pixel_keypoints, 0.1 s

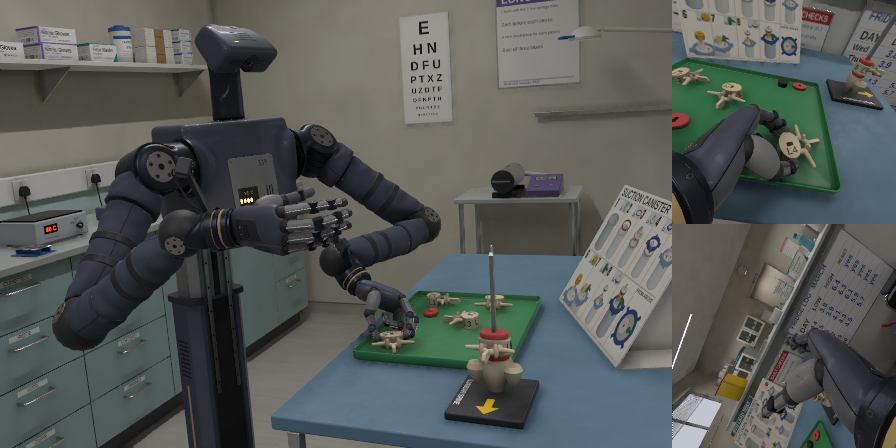R -19 -36 1018, 88 -30 35, 43 21 -88, 96, tips 15 -12 123, 21 106 124, 4 106 125, -13 107 122, -28 104 102. L 112 223 1391, 5 82 -57, -100 7 2, 42, tips 15 -18 124, 24 -75 125, 6 -74 125, -10 -40 61, -21 -39 55. Camera 492, -7 -98 -17

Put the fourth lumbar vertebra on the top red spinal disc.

R411499500 L549585500543664500565661500t501474493i498515497m500512496r500500497l500500498
